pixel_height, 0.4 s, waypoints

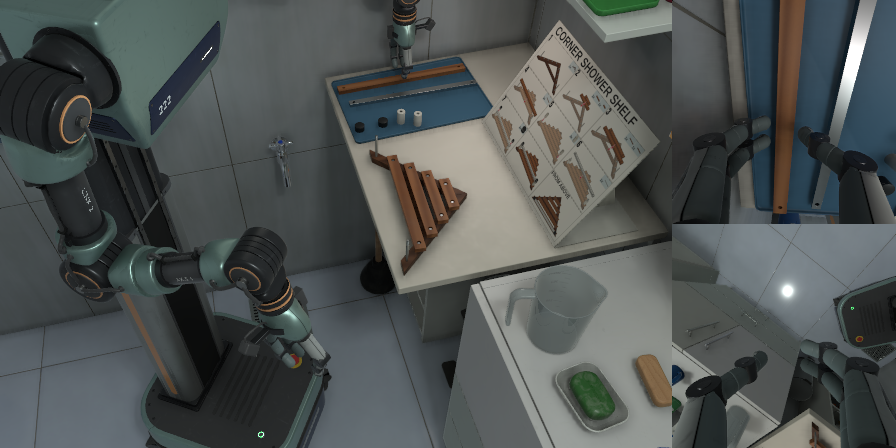R -94 933 521, 21 97 -13, -75 25 61, 36, tips 0 -27 145, 12 26 147, -12 26 147. L 125 1051 1458, -1 100 3, 23 3 -97, 29, tips 0 24 146, 12 -23 147, -12 -23 147. Base. Camera 1098, -4 75 66, 100 5 0

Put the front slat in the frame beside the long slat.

R304360165500500500501t500500500i500500500m500500500 L401073023500500500501t500500500i500500500m500500500 B500500500
